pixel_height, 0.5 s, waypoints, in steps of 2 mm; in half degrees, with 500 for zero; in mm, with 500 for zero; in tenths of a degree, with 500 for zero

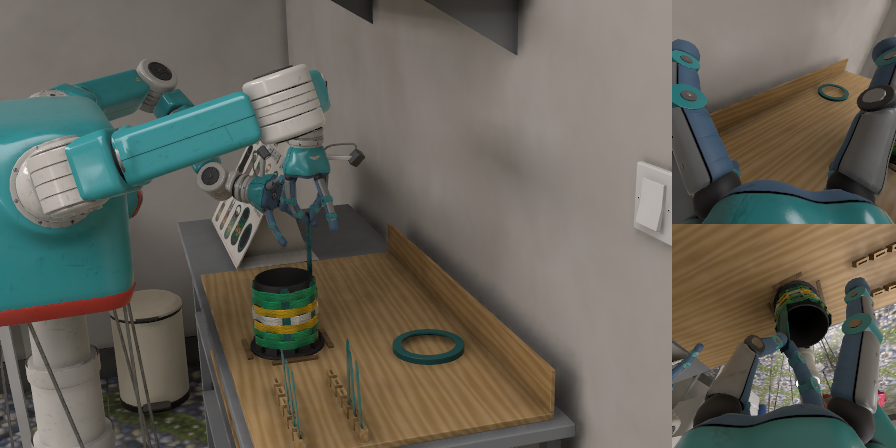R -68 433 1491, -3 100 -2, -82 -4 -58, 0, tips 0 -5 123, 79 0 120, 0 6 123, -79 0 120. L -81 480 1749, 89 14 -43, -22 -70 -68, 126, tips 0 94 109, 92 0 111, 0 -94 110, -95 0 109. Base. Camera 1492, -1 29 96, 100 4 0

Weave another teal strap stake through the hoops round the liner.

R308236511501500499500t500506497i500500500m500492495r500500500 L305202506t500499500i502500499m500500500r501500500 B500500500
